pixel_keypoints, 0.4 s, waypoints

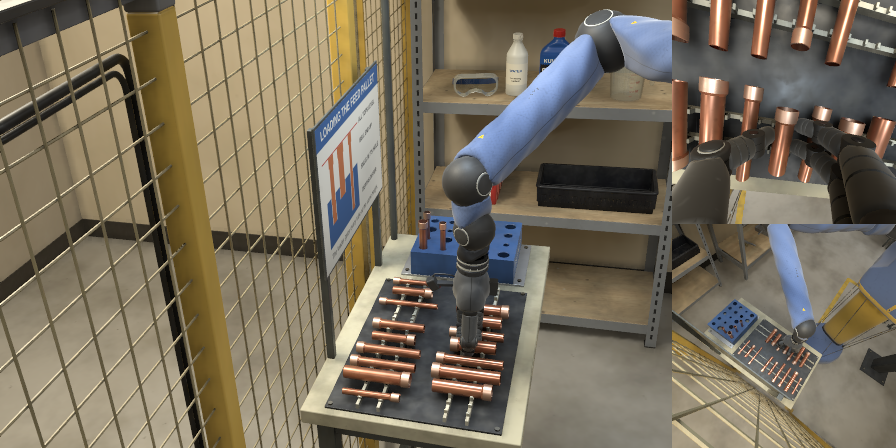R 266 235 1562, 5 85 52, 18 -52 84, 20, tips 0 -22 176, 15 23 178, -15 18 178. Base. Camera 976, -7 -89 -46

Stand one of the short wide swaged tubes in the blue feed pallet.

R633582491630662496631649488t500522491i500483494m500482493 B500500500
